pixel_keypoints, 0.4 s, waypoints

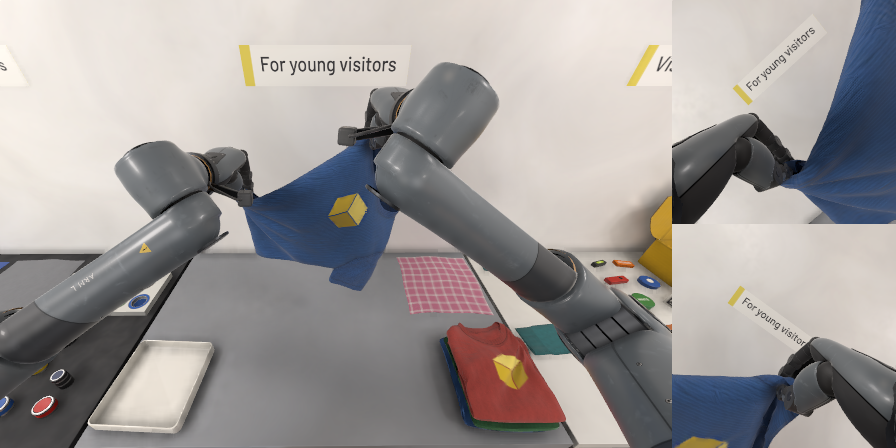R 67 -143 469, -9 30 95, -3 -95 30, 0, tips 17 44 121, 24 57 124, 6 56 124, -13 52 121. L -182 -68 540, -1 41 91, -9 91 -41, 0, tips 14 -39 123, 24 -51 125, 6 -53 125, -13 -48 121. Base. Head 0 35. Camera 1466, 0 -82 -58

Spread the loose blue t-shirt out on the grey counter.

R546259437529351463529331460t505526486i498481492m500492497r500500500 L400422551417479541421466540t506473488i499516493m500508496r500498500 B500500500 E500500
